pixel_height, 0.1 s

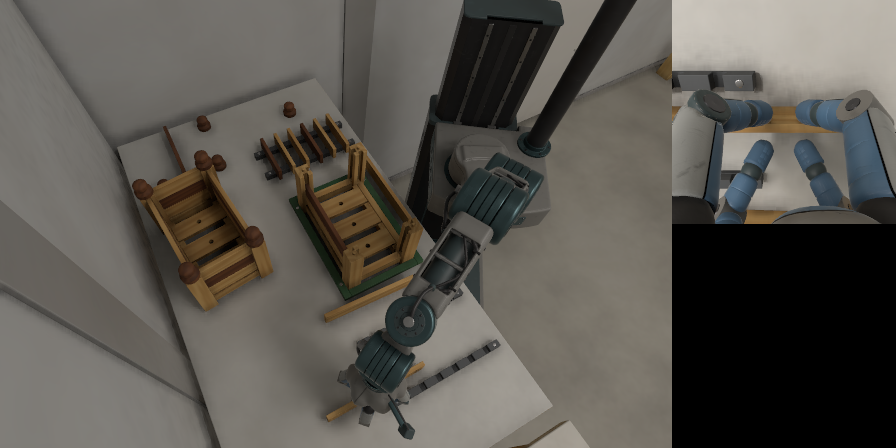R 79 928 158, 0 100 0, -95 0 30, 36, tips 0 -27 157, 28 0 158, 0 27 157, -28 0 157. Base. Camera 979, 1 86 51, 100 -1 0

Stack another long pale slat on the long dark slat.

R370392035500500500501t500500500i501500500m500500500r500500500 B500500500
